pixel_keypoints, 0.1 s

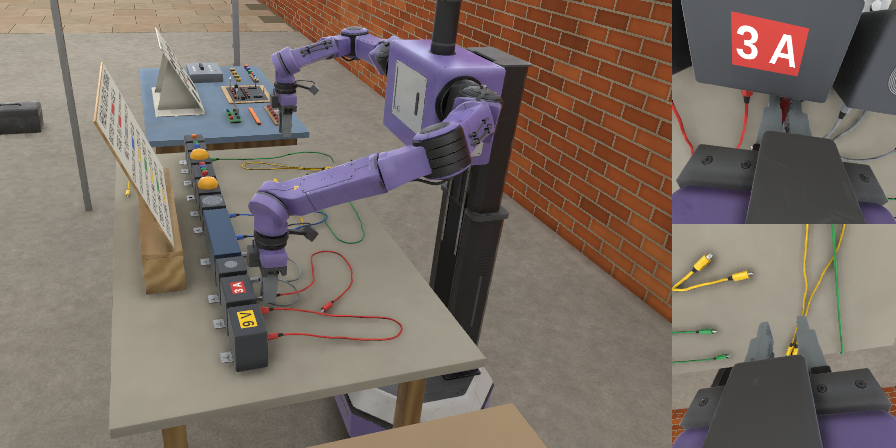R -158 -289 1835, -5 88 47, -30 -46 83, 30. L -142 147 1241, -9 88 46, -30 -46 83, 11. Base. Camera 1569, 5 -88 -47

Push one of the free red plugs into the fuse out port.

R449303500 L433530500429600497431608504
